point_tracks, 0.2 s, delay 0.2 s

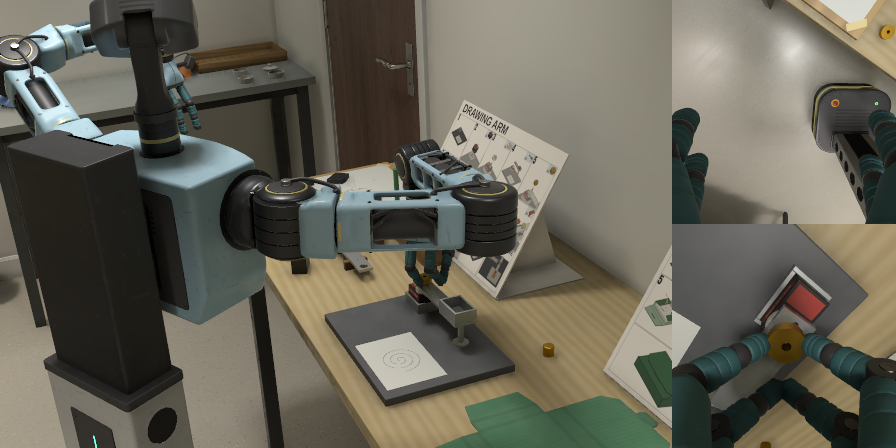R 175 95 1602, 15 92 36, 53 -38 76, 19, tips 19 -16 130, 19 19 130, -19 3 129, -19 -6 129. L -358 -219 1906, 8 91 40, 77 20 -61, 112, tips 19 66 131, 19 -66 131, -19 -66 131, -19 66 131. Base. Camera 830, -8 -91 -40
0: (424.3, 214.5, 1.558)
1: (426.9, 280.5, 1.587)
2: (436.4, 271.2, 1.616)
3: (0.019, -0.016, 0.130)
4: (0.019, 0.019, 0.130)
5: (-0.019, 0.003, 0.129)
6: (-0.019, -0.006, 0.129)
10: (159.9, 66.1, 1.858)
11: (189.0, 125.1, 1.865)
12: (149.1, 117.0, 1.946)
13: (0.019, 0.066, 0.131)
14: (0.019, -0.066, 0.131)
15: (-0.019, -0.066, 0.131)
16: (-0.019, 0.066, 0.131)
base: (0.000, 0.000, 0.000)

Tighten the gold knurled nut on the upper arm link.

0: (421.9, 214.8, 1.556)
1: (420.2, 279.1, 1.592)
2: (432.8, 276.3, 1.598)
3: (0.019, 0.007, 0.119)
4: (0.019, -0.016, 0.110)
5: (-0.019, -0.026, 0.107)
6: (-0.019, 0.023, 0.108)
10: (159.9, 66.2, 1.858)
11: (189.0, 125.2, 1.866)
12: (149.1, 117.1, 1.946)
